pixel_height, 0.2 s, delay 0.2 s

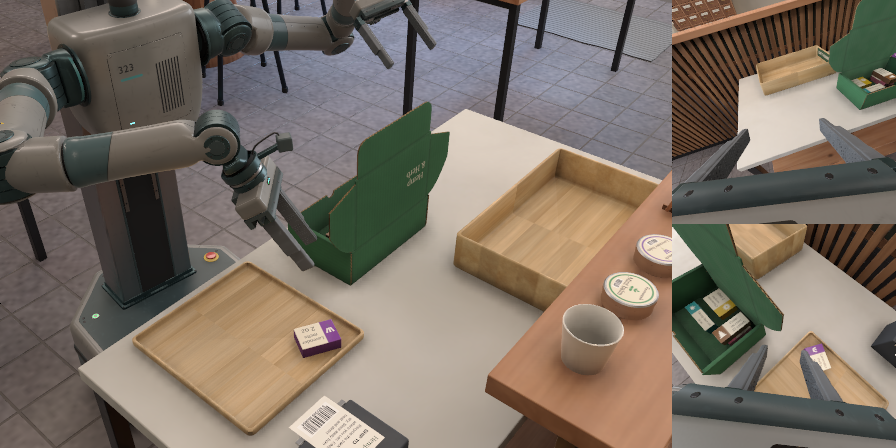R -55 794 968, 51 86 -2, -5 0 -100, 60. L 173 719 1618, 54 57 -61, -78 7 -62, 128. Base. Camera 927, 0 61 80, 100 1 0

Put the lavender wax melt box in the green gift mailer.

R309304085500461499505 L409052208500500500500 B500500500
